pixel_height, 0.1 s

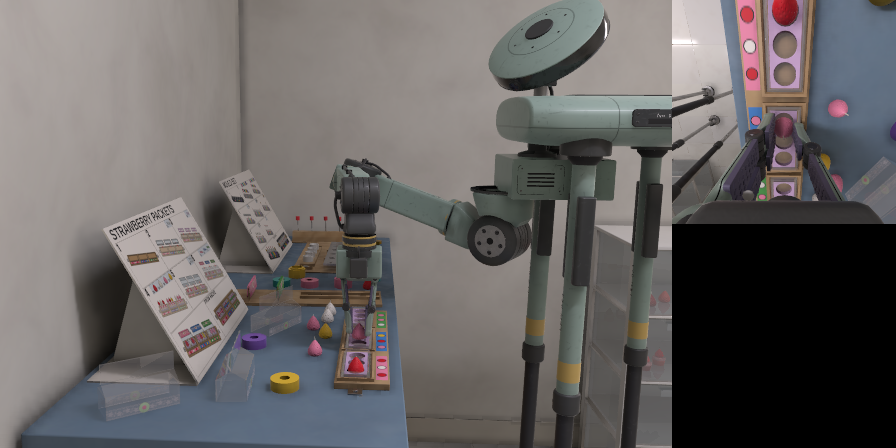R 45 388 1177, 0 100 0, -100 0 7, 22. Base. Camera 447, 0 16 99, 100 -1 0

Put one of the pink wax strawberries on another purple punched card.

R358325054500500500497 B500500500
